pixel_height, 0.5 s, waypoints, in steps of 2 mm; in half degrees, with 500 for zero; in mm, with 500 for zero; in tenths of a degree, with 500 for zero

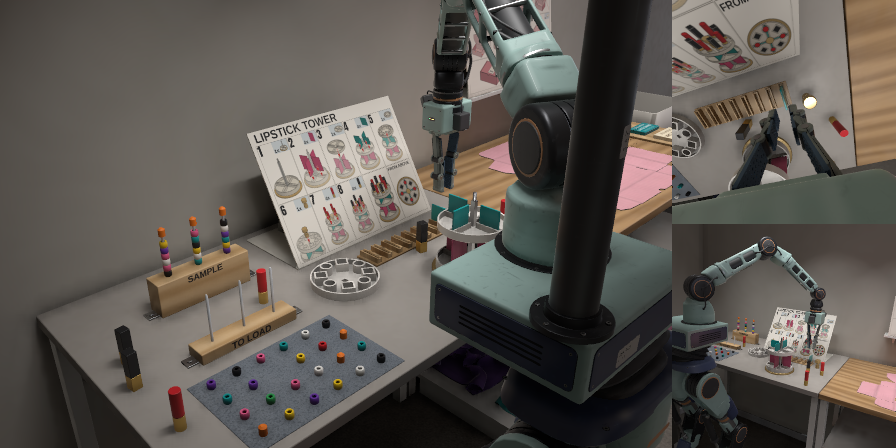R 227 546 1355, 0 100 -1, 76 1 64, 20. Base. Camera 1408, -1 43 90, 100 3 0

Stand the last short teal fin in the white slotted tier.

R441191415501501500500
